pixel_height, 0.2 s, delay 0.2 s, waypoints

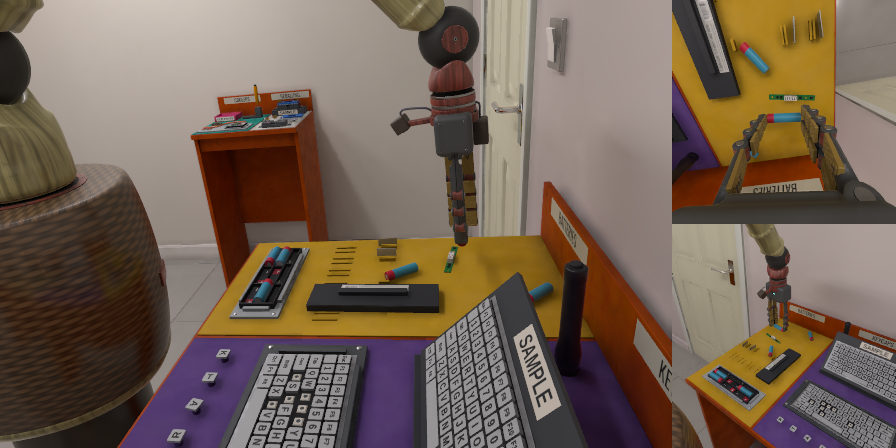R 168 318 714, 6 100 -1, 28 0 96, 55. Camera 394, -4 39 92, 99 11 0

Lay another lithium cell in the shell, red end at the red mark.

R386234076500503500493
